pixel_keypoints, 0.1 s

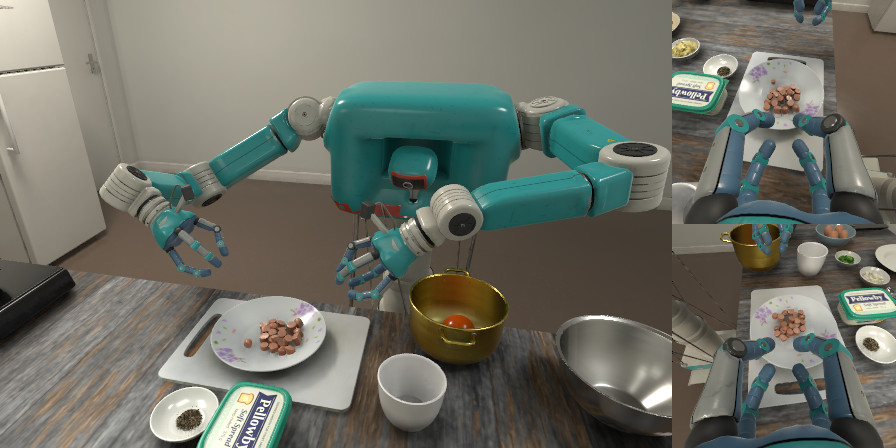R -227 69 802, 77 64 0, -62 75 -24, 32, tips 0 -22 123, 23 0 123, 0 23 123, -23 0 123. L 21 97 742, -78 54 32, -40 -82 42, 32, tips 0 22 123, 23 0 123, 0 -23 123, -23 0 123. Camera 551, 0 -90 -43

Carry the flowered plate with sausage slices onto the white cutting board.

done
